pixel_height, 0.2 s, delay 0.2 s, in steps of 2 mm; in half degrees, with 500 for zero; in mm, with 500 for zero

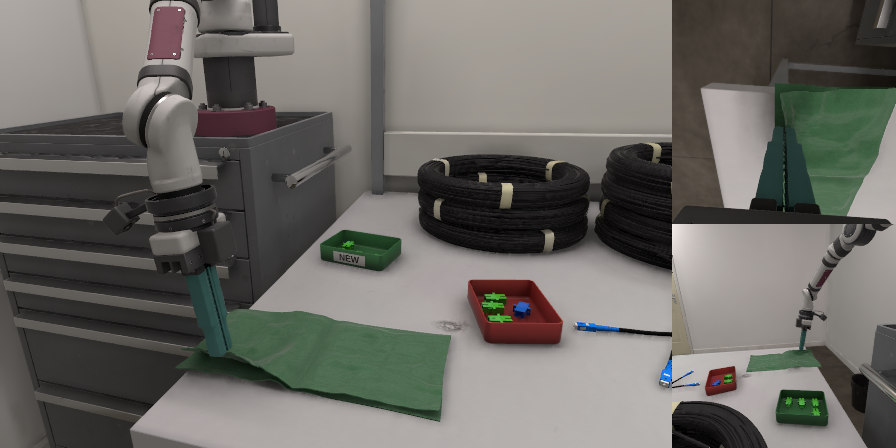R -139 288 459, 14 99 -7, 33 2 94, 2. Camera 1085, -1 32 95, 100 3 0

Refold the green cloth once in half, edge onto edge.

R238294419498501508498
